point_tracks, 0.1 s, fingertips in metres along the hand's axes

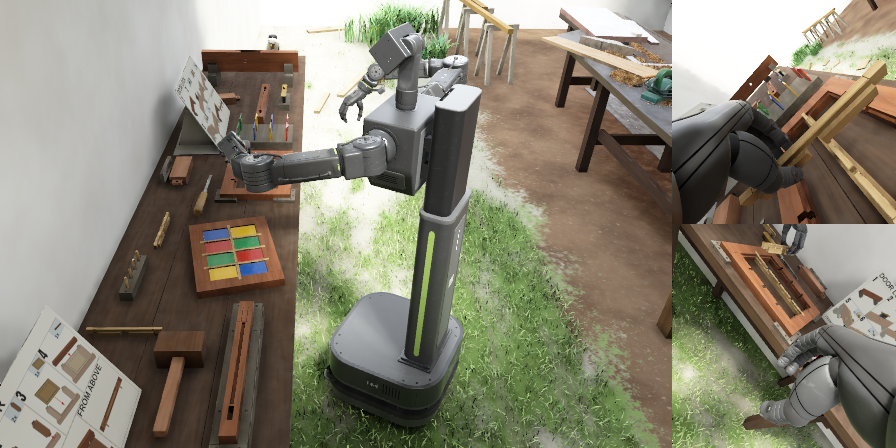R 63 -408 2283, -2 83 56, -95 16 -27, 40, tips 13 13 105, 18 65 105, 4 66 105, -11 66 102, -23 68 92. L -318 -224 2077, -3 60 80, -10 80 -60, 14, tips 13 -24 105, 17 -52 105, 3 -51 105, -11 -49 102, -23 -49 92. Base. Camera 1076, 2 -83 -55
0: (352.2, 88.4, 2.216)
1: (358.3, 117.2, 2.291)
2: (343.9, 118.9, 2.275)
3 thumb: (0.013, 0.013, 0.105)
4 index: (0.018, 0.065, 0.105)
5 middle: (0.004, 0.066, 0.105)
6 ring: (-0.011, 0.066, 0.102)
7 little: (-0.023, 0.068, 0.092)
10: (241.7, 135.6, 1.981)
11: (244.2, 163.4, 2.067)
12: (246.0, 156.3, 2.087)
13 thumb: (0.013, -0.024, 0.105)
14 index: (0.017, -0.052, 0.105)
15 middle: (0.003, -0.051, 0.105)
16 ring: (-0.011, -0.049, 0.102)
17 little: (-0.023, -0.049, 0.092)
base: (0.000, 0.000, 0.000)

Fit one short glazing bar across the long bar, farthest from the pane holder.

0: (352.2, 88.5, 2.216)
1: (358.4, 117.2, 2.291)
2: (343.9, 118.9, 2.275)
10: (244.0, 147.9, 2.012)
11: (246.9, 173.4, 2.102)
12: (247.9, 169.2, 2.114)
13 thumb: (0.013, -0.034, 0.103)
14 index: (0.018, -0.047, 0.104)
15 middle: (0.003, -0.050, 0.105)
16 ring: (-0.010, -0.047, 0.102)
